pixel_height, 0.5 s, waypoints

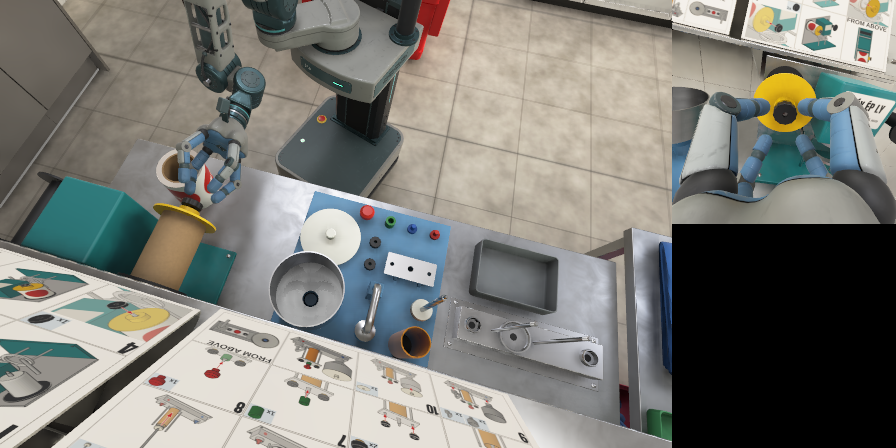R -260 616 324, -27 0 -96, -81 55 22, 57, tips 0 -38 157, 38 0 157, 0 38 157, -38 0 157. Base. Camera 850, 2 93 37, 100 -2 0

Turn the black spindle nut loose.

R194198235487500455501t500499500i500500500m500500500r500500500 B500500500
